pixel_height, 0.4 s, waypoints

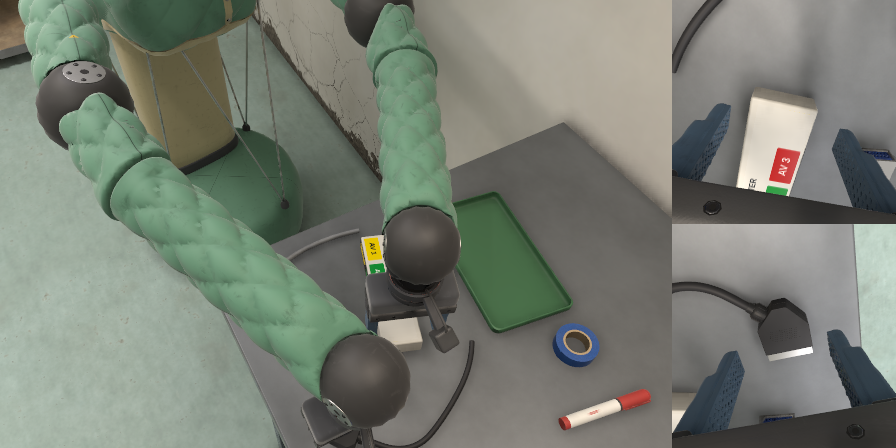R 7 759 273, -8 98 16, -90 0 -43, 66. L 90 756 405, -1 100 5, -99 0 -13, 80. Camera 827, -1 79 61, 100 1 0

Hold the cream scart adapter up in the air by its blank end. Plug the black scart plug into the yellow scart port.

R346421065499500500500 L403325071
